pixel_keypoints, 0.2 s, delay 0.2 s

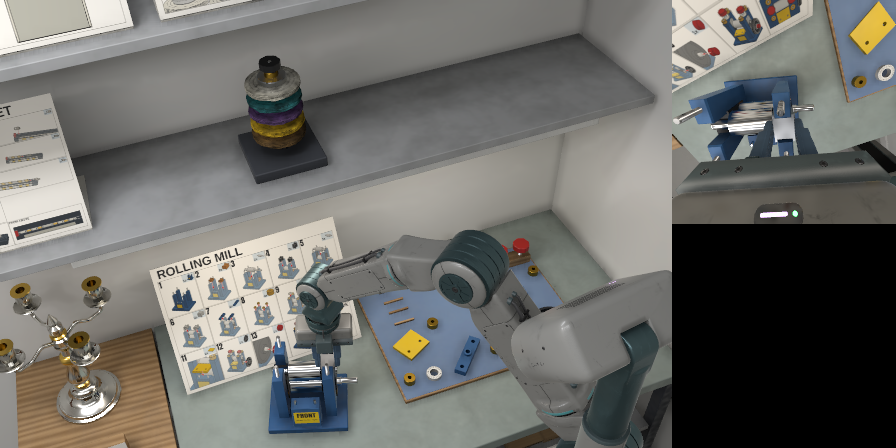R -17 281 1567, 6 73 68, 100 -5 -4, 29. Base. Camera 1417, -6 -73 -68

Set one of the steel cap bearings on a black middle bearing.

R487646500475702500505701499 B500500500
